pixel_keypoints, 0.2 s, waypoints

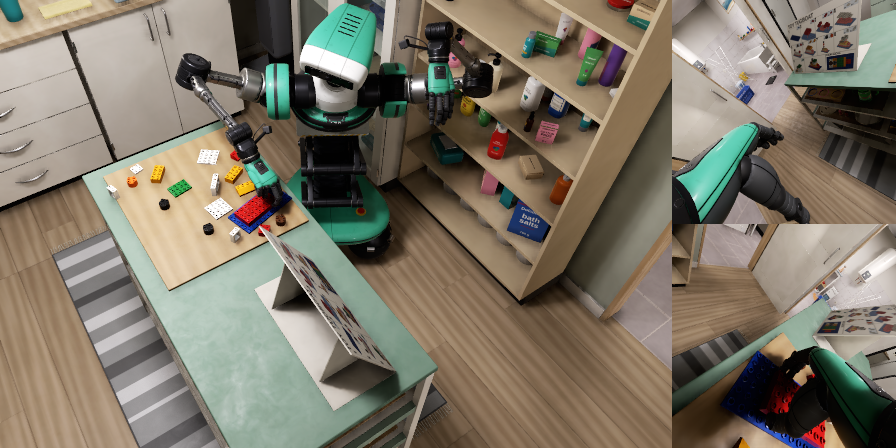R -216 -87 1833, -9 69 72, 76 51 -40, 57, tips 15 10 124, 24 82 125, 6 83 125, -10 43 56, -22 42 50. L 284 -345 1742, -1 64 77, -6 -77 63, 96, tips 15 12 123, 21 -106 124, 4 -106 125, -13 -107 122, -28 -104 102. Base. Camera 1412, 1 -63 -78

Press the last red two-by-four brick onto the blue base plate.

R431418504424453502438469506t502534493i498482498m499483496r500500500l501499501 L599278500590309500596346500t500500500 B500500500
